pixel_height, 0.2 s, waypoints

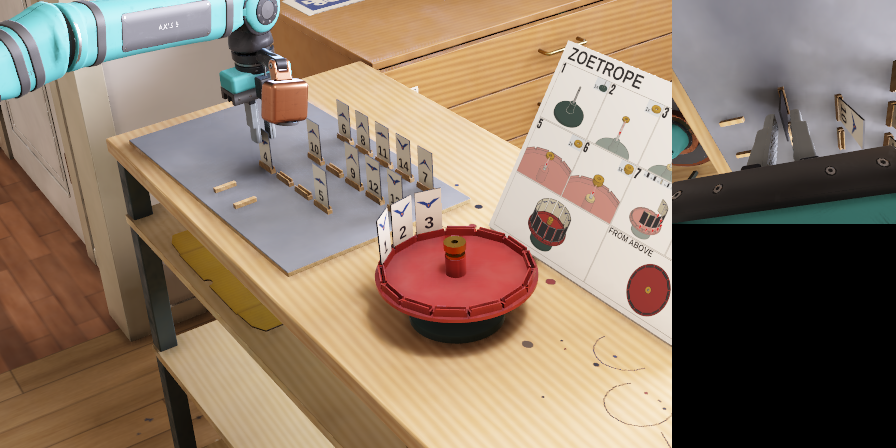R -187 809 1701, 0 100 0, 84 0 54, 16. Camera 888, -4 51 86, 100 8 0

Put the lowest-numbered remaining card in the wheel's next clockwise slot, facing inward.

R263138066500500500500
